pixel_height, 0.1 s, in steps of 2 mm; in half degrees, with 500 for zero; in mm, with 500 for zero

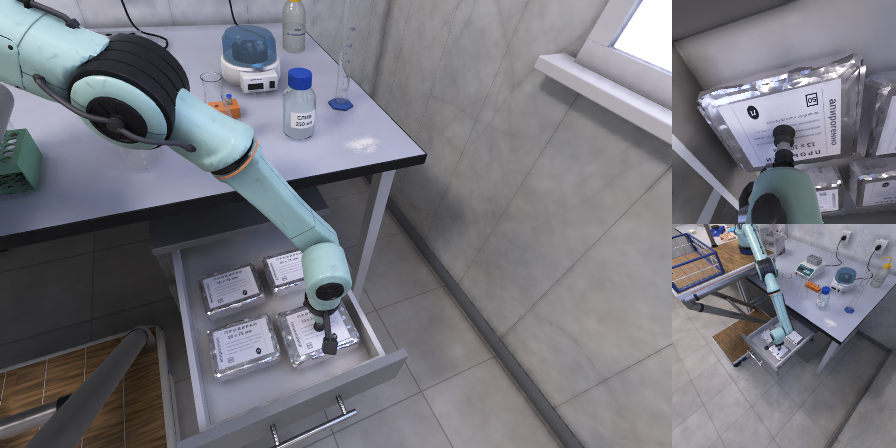R 32 690 351, 0 100 0, -92 0 -40, 40. Camera 1213, 7 72 69, 100 -10 0

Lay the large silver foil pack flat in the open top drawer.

R318326262
